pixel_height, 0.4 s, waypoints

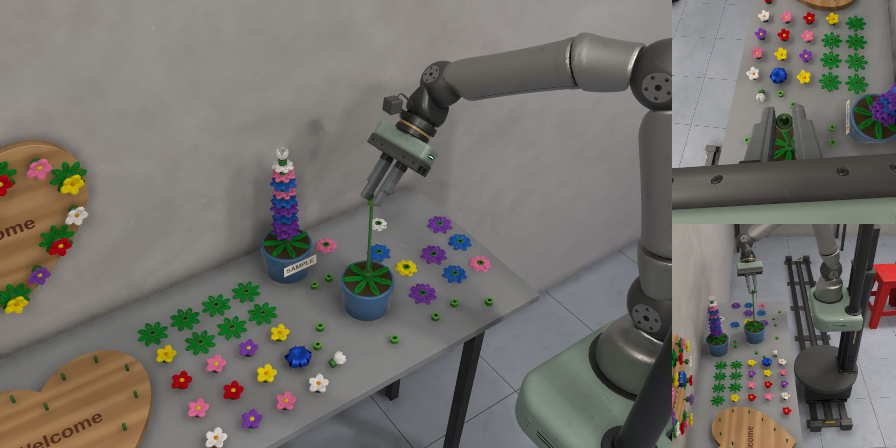R 72 775 953, -52 70 -49, -69 0 73, 15. Camera 1050, 1 66 75, 100 -1 0

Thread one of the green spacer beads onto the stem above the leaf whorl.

R370237174500500500495
